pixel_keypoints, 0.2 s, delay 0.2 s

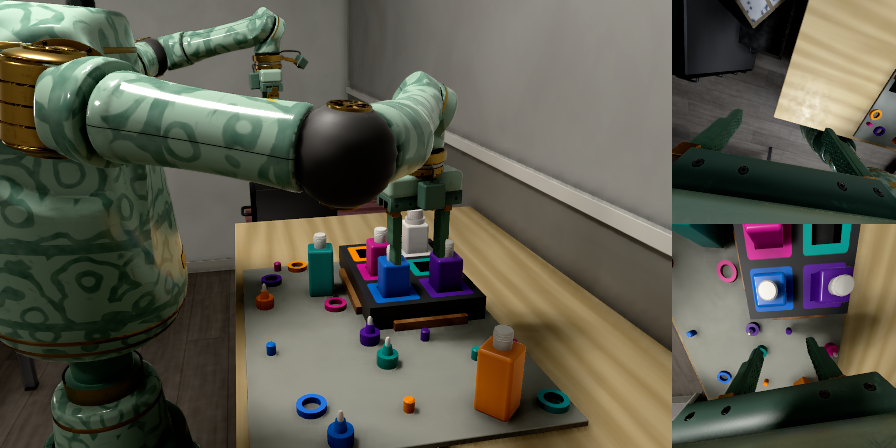R 119 41 801, 2 94 33, 94 -13 31, 60. L -154 -248 1319, 3 94 33, 24 31 -92, 110. Base. Camera 449, -2 -94 -33

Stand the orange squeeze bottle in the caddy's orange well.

R625445374598589367642566394 L432268500 B500500500
